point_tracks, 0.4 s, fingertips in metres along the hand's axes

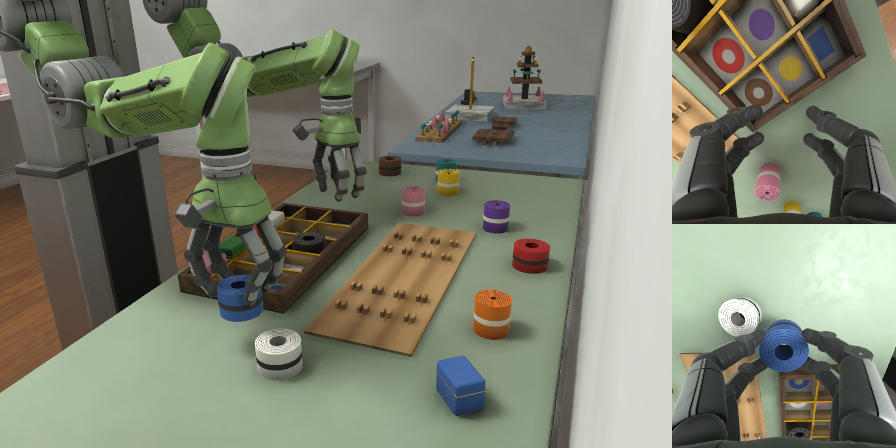R -126 78 741, 3 93 37, -91 -12 39, 39, tips 19 -27 146, 18 27 146, -18 27 146, -18 -27 146. L 6 -71 1134, 3 93 37, -48 -31 82, 48, tips 18 32 146, 18 -32 147, -18 -32 147, -18 32 146. Base. Camera 439, -3 -93 -38
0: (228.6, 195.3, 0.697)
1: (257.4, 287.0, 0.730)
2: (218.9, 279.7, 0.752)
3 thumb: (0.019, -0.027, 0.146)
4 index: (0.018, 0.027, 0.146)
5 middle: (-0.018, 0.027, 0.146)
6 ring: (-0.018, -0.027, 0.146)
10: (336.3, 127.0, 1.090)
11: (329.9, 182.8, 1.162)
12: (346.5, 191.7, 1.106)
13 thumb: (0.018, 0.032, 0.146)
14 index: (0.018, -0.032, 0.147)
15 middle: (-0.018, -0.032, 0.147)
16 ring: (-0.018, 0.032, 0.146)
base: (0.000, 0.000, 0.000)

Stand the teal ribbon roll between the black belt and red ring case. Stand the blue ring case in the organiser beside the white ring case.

0: (254.7, 171.6, 0.789)
1: (274.7, 252.9, 0.826)
2: (248.7, 248.6, 0.843)
3 thumb: (0.019, -0.015, 0.142)
4 index: (0.018, 0.007, 0.140)
5 middle: (-0.018, 0.008, 0.140)
6 ring: (-0.018, -0.007, 0.140)
10: (373.0, 117.9, 1.155)
11: (368.9, 170.3, 1.232)
12: (378.6, 179.6, 1.170)
13 thumb: (0.018, 0.032, 0.147)
15 middle: (-0.018, -0.032, 0.146)
